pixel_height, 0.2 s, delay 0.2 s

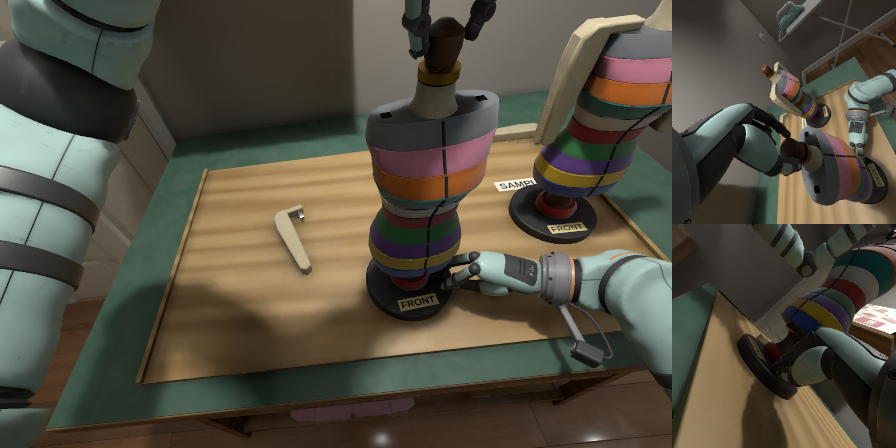R 122 411 229, -61 75 24, -71 -66 26, 0, tips 10 42 102, 18 40 105, 2 46 107. L 71 83 247, 2 100 1, -84 2 -54, 19, tips 9 -18 105, 16 -61 105, 5 -37 60. Base. Head 18 31. Camera 443, -8 75 65, 100 10 0

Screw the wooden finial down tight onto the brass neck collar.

R444286019498500499500t503499501i499494498m501491497 L446030359500500500481t504489498i498513498m500500499 B500500500 E499500
